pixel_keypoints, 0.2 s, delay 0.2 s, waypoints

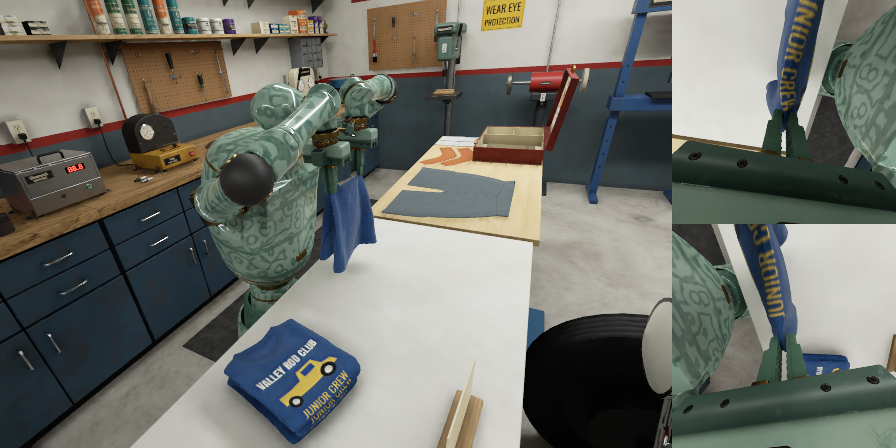R -14 -91 875, 9 86 50, 87 17 -46, 8. L 63 -158 1001, 4 91 41, -87 -17 47, 7. Base. Camera 631, -8 -89 -45

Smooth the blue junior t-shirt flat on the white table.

R484375504484442506495444502 L515355503511416505522418501 B498517510
